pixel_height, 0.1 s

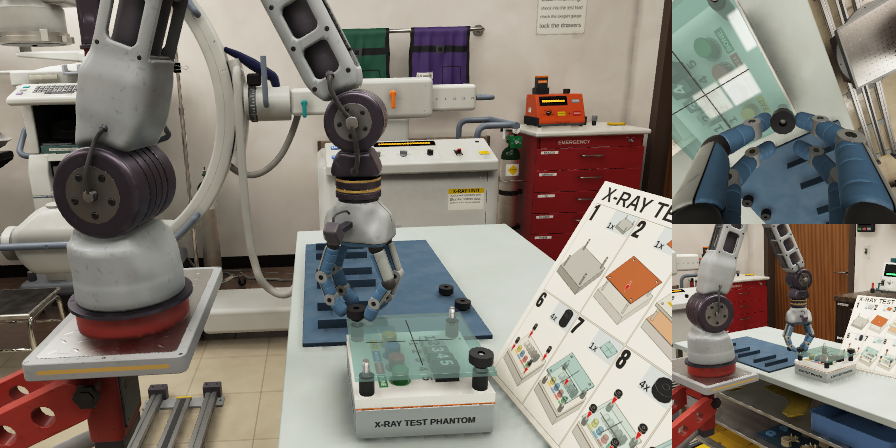R 26 304 701, 0 100 0, -91 0 41, 23, tips 19 -20 147, 18 19 147, -18 18 146, -18 -18 146. Base. Camera 405, -1 26 97, 100 3 0

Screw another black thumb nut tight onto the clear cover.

R359302101500500500485t500505497i500496498m500497498r500503498 B500500500
